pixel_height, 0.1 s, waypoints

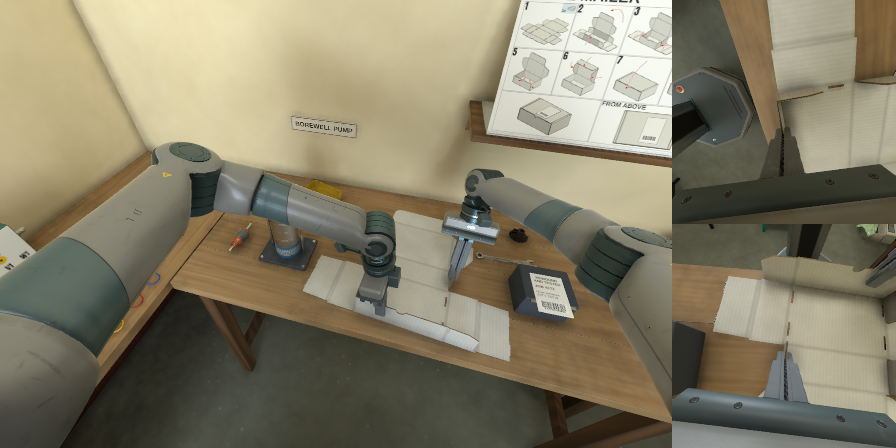R 323 686 488, -14 92 -37, -93 0 36, 2. L 109 671 374, 13 99 -5, 36 0 93, 2. Base. Camera 728, 0 71 71, 100 0 0

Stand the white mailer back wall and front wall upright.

R452273042503500498498 L380308057500500500498 B500500500
